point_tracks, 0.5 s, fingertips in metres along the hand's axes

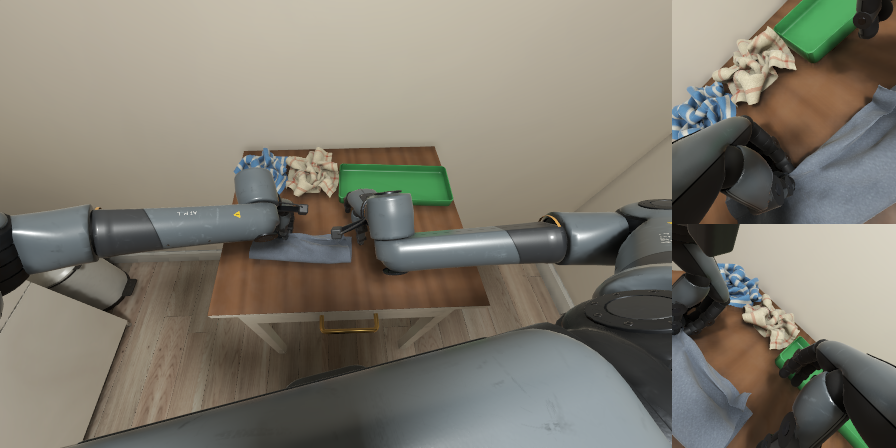R 49 -3 659, -1 51 86, -20 -84 50, 75, tips 17 1 124, 28 92 125, 6 92 125, -17 92 121. L -133 27 714, -3 79 61, -7 61 -79, 0, tips 17 -42 121, 24 -56 124, 6 -55 123, -13 -53 121. Base. Head -13 56. Camera 1438, 0 -55 -83
0: (359.7, 191.7, 0.556)
1: (360.1, 239.0, 0.635)
2: (350.9, 206.1, 0.683)
3 thumb: (0.017, 0.001, 0.124)
4 index: (0.028, 0.092, 0.125)
5 middle: (0.006, 0.092, 0.125)
6 ring: (-0.017, 0.092, 0.121)
10: (280.1, 194.0, 0.641)
11: (283.7, 235.6, 0.706)
12: (285.3, 230.8, 0.722)
13 thumb: (0.017, -0.042, 0.121)
14 index: (0.024, -0.056, 0.124)
15 middle: (0.006, -0.055, 0.123)
16 ring: (-0.013, -0.053, 0.121)
base: (0.000, 0.000, 0.000)
head: (-0.223, 0.985)

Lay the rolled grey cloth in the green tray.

4 index: (0.027, 0.092, 0.125)
6 ring: (-0.016, 0.092, 0.121)
10: (280.2, 191.7, 0.642)
11: (283.6, 234.1, 0.705)
12: (285.2, 229.4, 0.721)
13 thumb: (0.018, -0.050, 0.118)
14 index: (0.023, -0.049, 0.121)
15 middle: (0.006, -0.054, 0.123)
16 ring: (-0.013, -0.052, 0.121)
